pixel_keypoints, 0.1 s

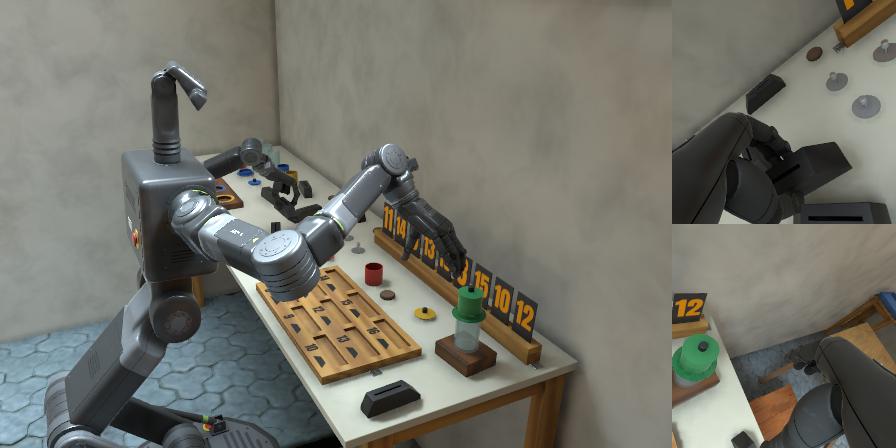R 196 76 1227, 1 92 40, 87 19 -45, 96, tips 15 -12 123, 21 106 124, 4 106 125, -13 107 122, -28 104 102. L -167 -64 2017, 1 92 39, -89 18 -42, 27, tips 15 -24 124, 24 -66 125, 6 -66 125, -10 -42 56, -22 -42 51. Base. Camera 850, -1 -92 -40

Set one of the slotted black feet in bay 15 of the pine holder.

R597473500 L448419500445471502454470499t501483496i499509497m500508497r500500500l501501501 B510478443
